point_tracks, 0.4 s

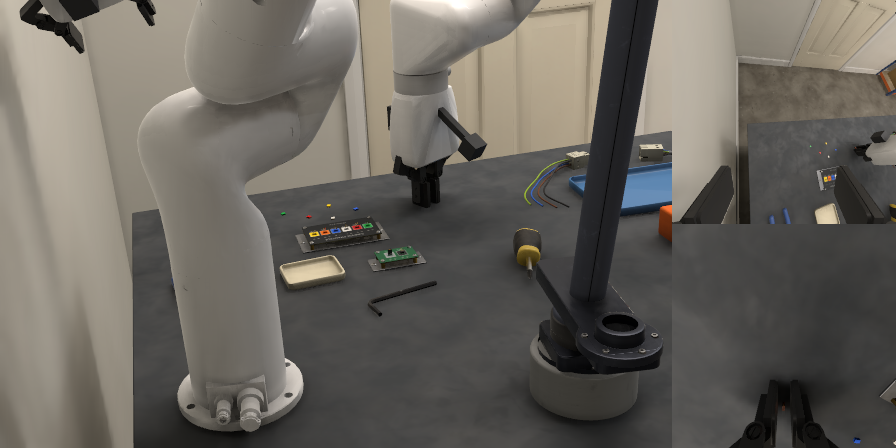R 131 -53 1296, 8 91 41, -75 32 -57, 12. L -283 -250 1118, 22 42 88, 94 -34 -7, 89. Camera 508, -8 -91 -40
0: (421.1, 107.6, 1.248)
1: (432.1, 183.4, 1.305)
2: (417.0, 190.0, 1.287)
10: (64.0, -40.6, 1.013)
11: (150.7, 9.2, 1.114)
12: (71.2, 40.0, 1.122)

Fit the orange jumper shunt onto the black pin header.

0: (421.4, 108.9, 1.248)
1: (429.6, 185.9, 1.303)
2: (420.0, 190.0, 1.291)
10: (64.0, -40.6, 1.013)
11: (150.7, 9.3, 1.114)
12: (71.2, 40.0, 1.122)
